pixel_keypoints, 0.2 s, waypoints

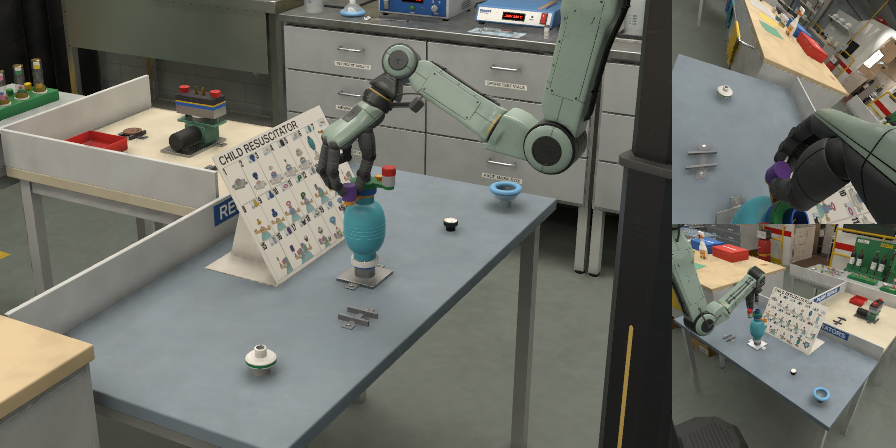R 28 -79 2147, 3 92 38, -94 16 -31, 20, tips 19 38 148, 30 78 150, 8 76 149, -13 48 73. Base. Camera 994, -2 -92 -39

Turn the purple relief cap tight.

R512355499519440497507440502t502516495i499492498m500493497r500501498 B500500500
